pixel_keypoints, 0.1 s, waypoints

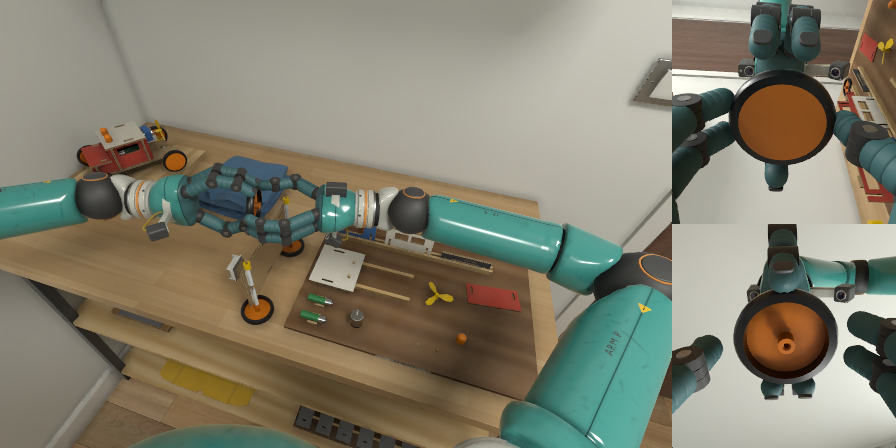R -117 -31 551, -100 -4 0, -3 71 -71, 76, tips 0 -47 145, 12 46 147, -12 46 147. L -134 -29 552, 100 6 1, -5 71 70, 58, tips 0 38 145, 12 -37 147, -12 -37 147. Base. Camera 621, 3 -71 -71

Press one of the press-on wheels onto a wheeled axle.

R532477514460443516453507512t500498500i500502500m500502500 L335449511411488508408446522t500486498i500511498m500511499 B500500500
